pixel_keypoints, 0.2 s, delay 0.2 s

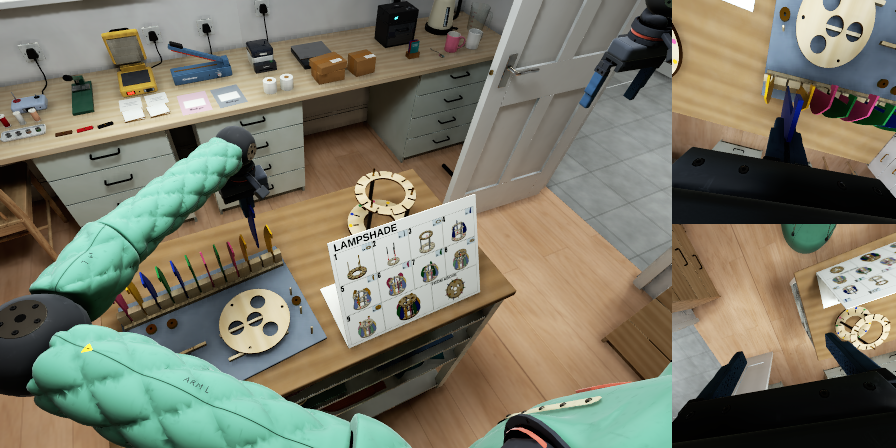R 584 -272 829, -3 65 76, -95 21 -22, 110. L -224 -33 993, -4 64 77, -87 35 -34, 3. Base. Camera 970, 3 -65 -76

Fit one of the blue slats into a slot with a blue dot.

R806225500 L412367431416430438421426437 B500500500
